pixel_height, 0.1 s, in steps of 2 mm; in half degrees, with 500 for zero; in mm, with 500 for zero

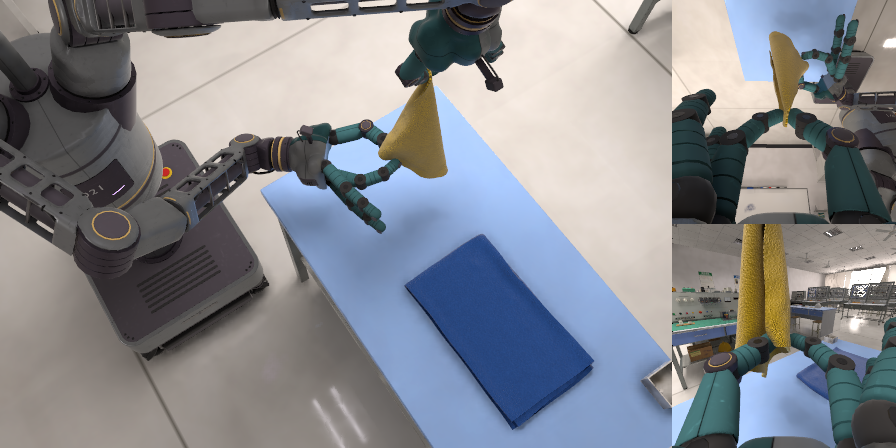R 63 1328 701, 98 -15 -13, -13 0 -99, 13, tips 0 -23 232, 37 160 210, 0 18 234, -37 160 210. L 129 1034 729, -15 96 23, -84 0 -55, 0, tips 0 17 233, 37 -124 232, 0 -11 235, -37 -124 232. Camera 2396, -4 93 37, 100 5 0

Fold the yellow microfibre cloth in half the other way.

R389156534500500500501t500501499i500499500m500500500r500500500 L429068681t500483492i500499500m500527487r500500500
